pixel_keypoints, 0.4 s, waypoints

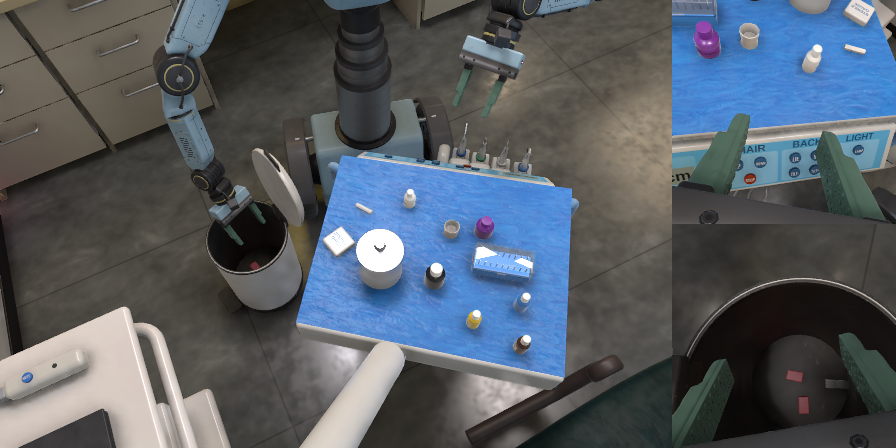R -246 17 1531, 45 72 53, -64 67 -36, 80. L 269 -234 1065, -31 88 35, -85 -42 30, 51. Camera 1743, -8 -47 -88

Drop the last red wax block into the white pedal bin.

R388445454427475453401513453
